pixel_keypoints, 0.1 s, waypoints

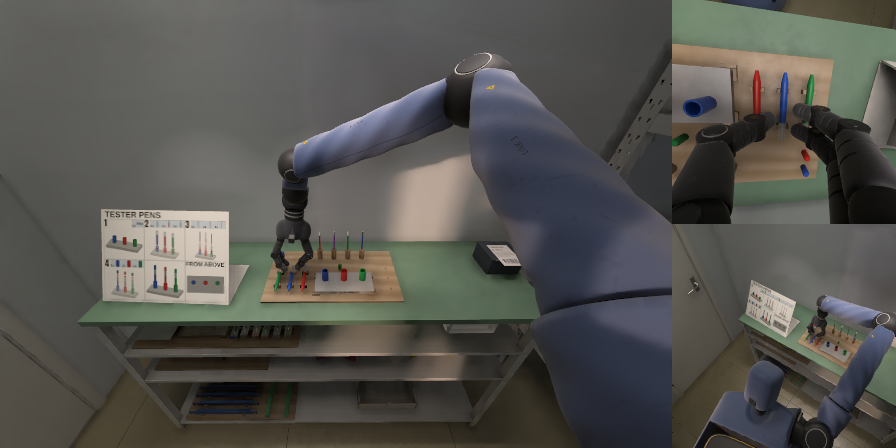R -152 139 826, -12 90 42, -99 -10 -7, 20, tips 0 -22 176, 15 20 178, -15 20 178. Head -13 32. Camera 1499, 0 -85 -53

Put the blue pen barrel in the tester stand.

R457522515462568514447566513t500499500i500500500m500500500 E503499
